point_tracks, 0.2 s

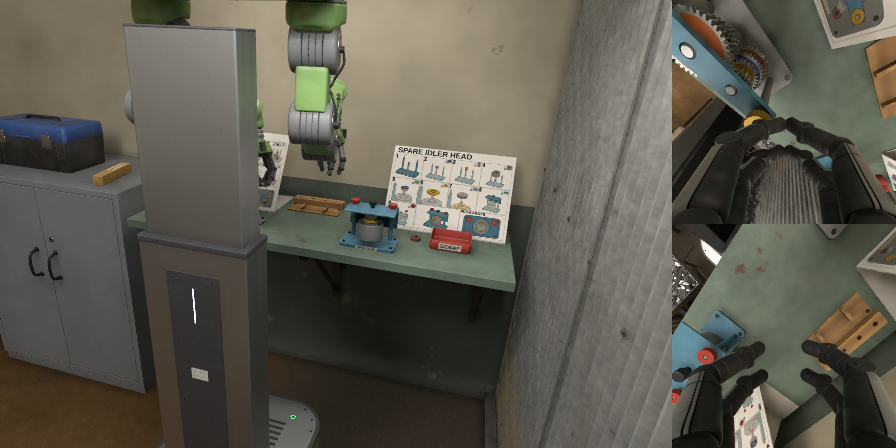R -19 -188 1592, -4 93 37, -46 -35 82, 39, tips 18 -28 146, 18 28 146, -18 27 146, -18 -27 146. L -249 -141 1598, 16 98 9, 80 -19 56, 0, tips 18 8 146, 18 -5 144, -18 -6 146, -18 7 146. Base. Camera 626, 4 -93 -37
0: (330.8, 133.0, 1.548)
1: (333.5, 170.3, 1.568)
2: (325.7, 165.9, 1.617)
3: (0.018, -0.028, 0.146)
4: (0.018, 0.028, 0.146)
5: (-0.018, 0.027, 0.146)
6: (-0.018, -0.027, 0.146)
10: (256.3, 147.0, 1.587)
11: (265.2, 181.5, 1.603)
12: (260.0, 182.3, 1.592)
13: (0.018, 0.008, 0.146)
14: (0.018, -0.005, 0.144)
15: (-0.018, -0.006, 0.146)
16: (-0.018, 0.007, 0.146)
base: (0.000, 0.000, 0.000)

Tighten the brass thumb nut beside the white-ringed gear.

0: (331.1, 133.1, 1.546)
1: (333.7, 170.4, 1.566)
2: (326.0, 166.0, 1.615)
3: (0.018, -0.027, 0.146)
4: (0.018, 0.027, 0.146)
10: (258.6, 144.8, 1.564)
11: (268.9, 179.3, 1.601)
12: (256.7, 181.2, 1.575)
13: (0.018, 0.026, 0.147)
14: (0.018, -0.026, 0.147)
15: (-0.018, -0.025, 0.146)
16: (-0.018, 0.025, 0.146)
